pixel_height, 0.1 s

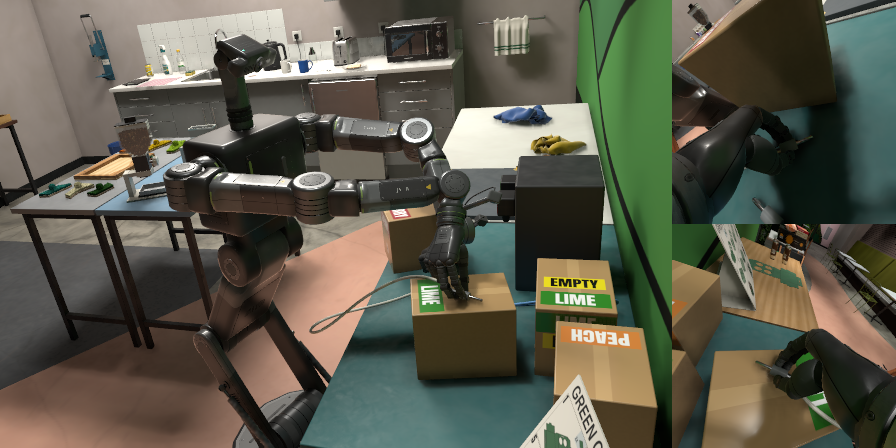R 179 668 1050, 19 96 -21, -59 -6 -81, 11, tips 14 33 124, 23 58 125, 6 60 125, -10 43 56, -22 42 51. L 190 838 1402, 10 99 8, 54 1 -84, 12, tips 15 -34 124, 24 -61 125, 6 -60 125, -10 -40 59, -21 -40 53. Base. Camera 857, -5 42 91, 99 13 0

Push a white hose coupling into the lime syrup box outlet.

R457286195500495499489t501524491i498488496m500489494r500500500l501499501 L442275018500500500488t502478492i498510496m500510496r500499498l500499499 B500500500
